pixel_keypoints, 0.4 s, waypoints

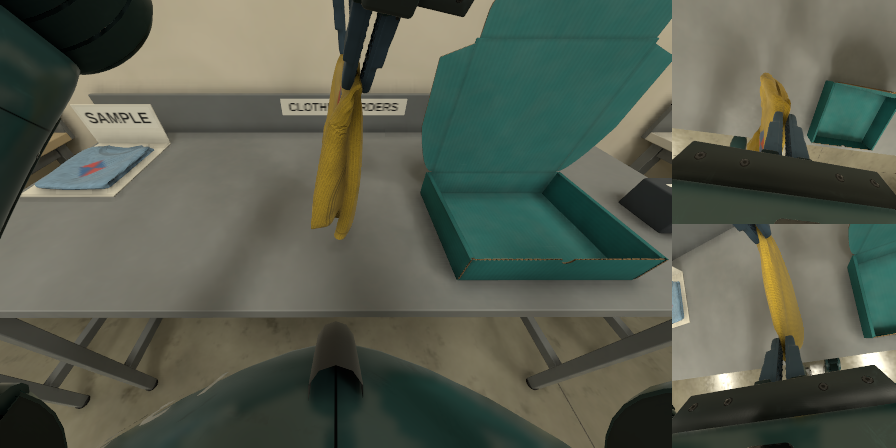R 21 -145 225, -15 28 95, 99 11 12, 6. L 18 -263 336, 11 62 78, 99 -8 -7, 6. Base. Head 0 45. Camera 380, 0 -71 -71

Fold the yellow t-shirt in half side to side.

R583071497511272500533279497 L504088500519226501505228500 B500507500
